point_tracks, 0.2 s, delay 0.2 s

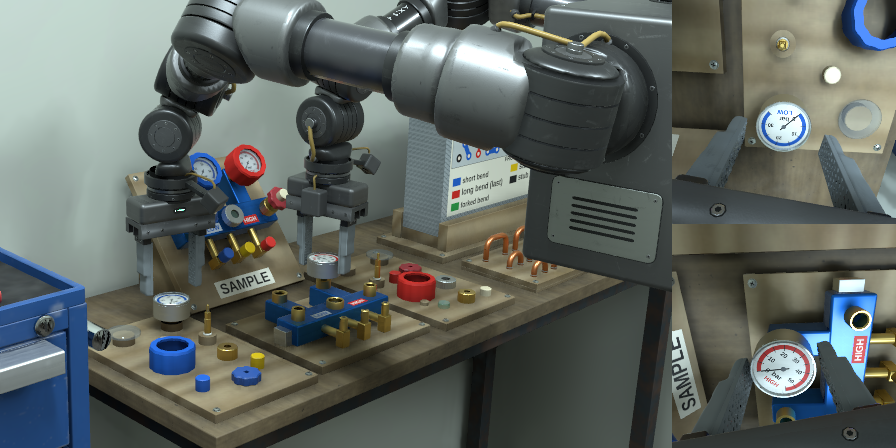R -17 52 1624, -4 96 29, 84 19 -50, 56. L -224 77 1521, -4 95 30, -80 14 -58, 63. Base. Camera 595, 4 -96 -29
0: (326.8, 179.1, 1.589)
1: (301.8, 253.9, 1.643)
2: (345.9, 264.7, 1.604)
10: (169.9, 194.9, 1.486)
11: (142.6, 285.2, 1.497)
12: (196.8, 274.6, 1.545)
base: (0.000, 0.000, 0.000)

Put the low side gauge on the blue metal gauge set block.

0: (326.5, 178.7, 1.589)
1: (298.3, 260.6, 1.612)
2: (348.3, 257.0, 1.636)
10: (169.9, 194.7, 1.486)
11: (142.6, 285.0, 1.497)
12: (196.8, 274.4, 1.545)
